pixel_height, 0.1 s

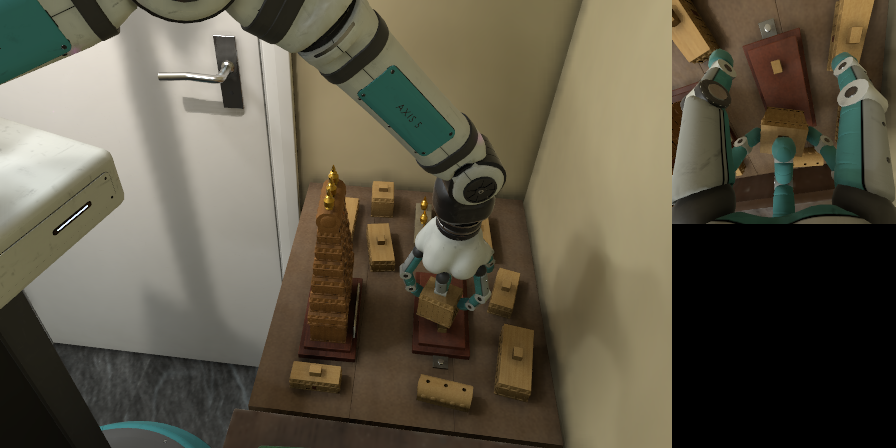R 166 661 572, 1 100 9, 23 9 -97, 82, tips 0 -93 146, 85 -28 147, 21 27 147, 12 -17 93, -34 -11 148. Base. Camera 753, 0 67 74, 100 0 0

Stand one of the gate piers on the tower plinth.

R451282091501474500485t500501501i500500500m488490494r500500500l514508495 B500500500
